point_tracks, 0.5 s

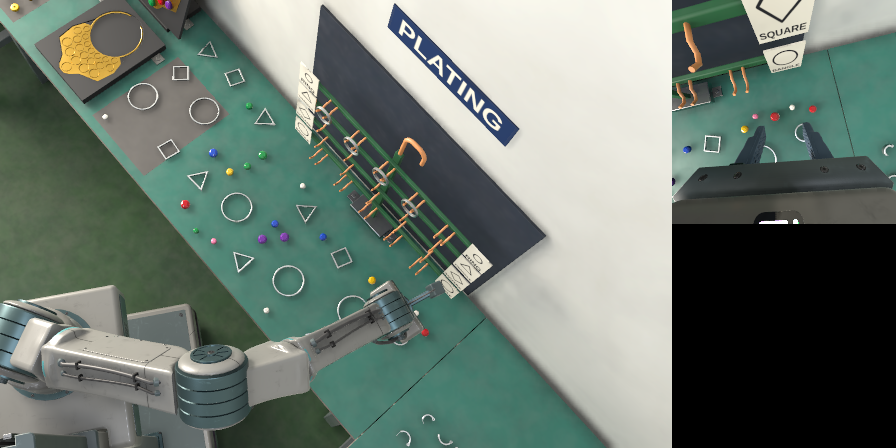R 136 171 1415, 21 8 97, 55 82 -18, 52. Base. Camera 1485, 9 -30 -95
0: (394.8, 310.9, 1.298)
1: (392.4, 293.1, 1.422)
2: (412.8, 323.3, 1.409)
base: (0.000, 0.000, 0.000)

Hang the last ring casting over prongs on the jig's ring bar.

0: (412.2, 321.4, 1.336)
1: (393.3, 314.7, 1.458)
2: (412.7, 344.8, 1.443)
